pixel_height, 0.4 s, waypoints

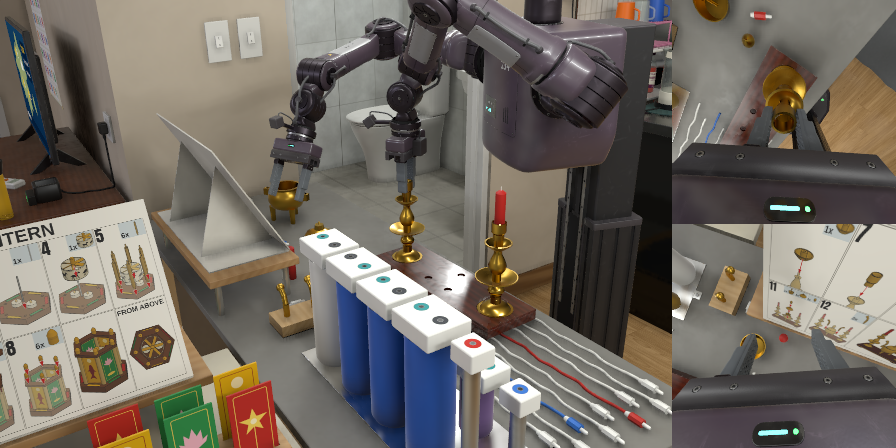R -143 518 1404, -29 87 -40, -81 0 58, 68. L 134 516 1412, 0 100 0, 53 0 85, 28. Base. Camera 733, -2 39 92, 100 5 0

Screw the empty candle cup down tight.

R285192214500500500500 L405187210500599500472 B500500500
